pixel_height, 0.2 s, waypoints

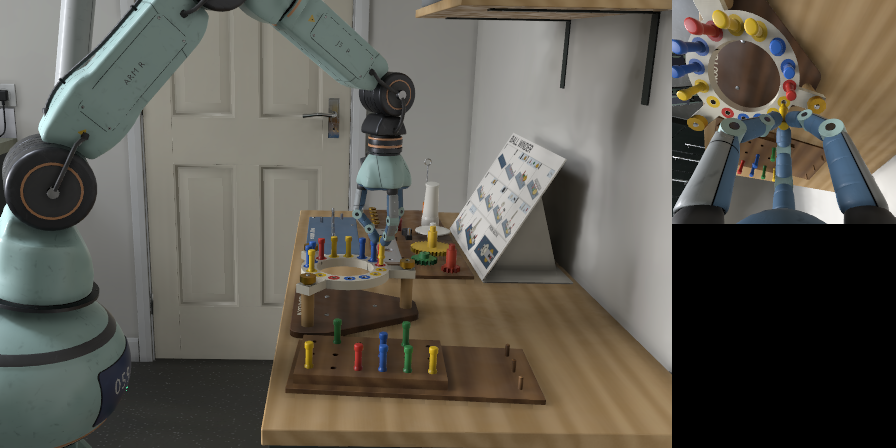R 89 334 1207, 0 100 0, 98 0 -20, 7, tips 0 -11 146, 9 5 146, -11 6 146. Base. Camera 485, 0 25 97, 100 -2 0

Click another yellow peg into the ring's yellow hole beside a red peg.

R381235151500500500493t500511494i486491491m515492491 B500500500
